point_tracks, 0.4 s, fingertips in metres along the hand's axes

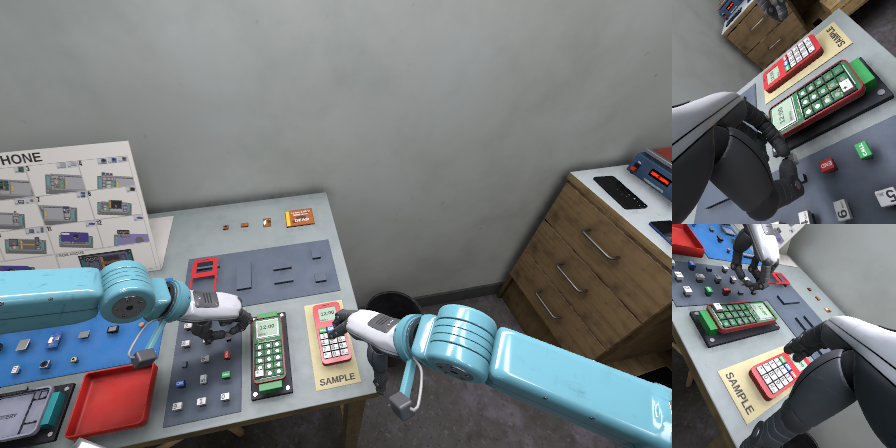R 35 226 549, -17 74 65, -63 -59 51, 96, tips 15 -12 123, 21 106 124, 4 106 125. L -206 212 632, -3 70 71, -90 30 -33, 0, tips 18 -35 106, 19 -56 109, 7 -44 65. Base. Camera 1456, 0 -71 -71
0: (373.0, 317.9, 0.471)
1: (379.8, 386.6, 0.519)
2: (333.8, 331.5, 0.578)
3 thumb: (0.015, -0.012, 0.123)
4 index: (0.021, 0.106, 0.124)
5 middle: (0.004, 0.106, 0.125)
10: (213.7, 299.2, 0.547)
11: (223.0, 334.7, 0.629)
12: (233.5, 330.4, 0.635)
13 thumb: (0.018, -0.035, 0.106)
14 index: (0.019, -0.056, 0.109)
15 middle: (0.007, -0.044, 0.065)
base: (0.000, 0.000, 0.000)

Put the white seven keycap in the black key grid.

0: (373.0, 317.8, 0.471)
1: (379.8, 386.6, 0.519)
2: (333.8, 331.4, 0.578)
10: (221.7, 301.2, 0.532)
11: (228.1, 339.7, 0.610)
12: (237.5, 332.9, 0.620)
13 thumb: (0.019, -0.040, 0.103)
14 index: (0.020, -0.050, 0.106)
15 middle: (0.007, -0.045, 0.063)
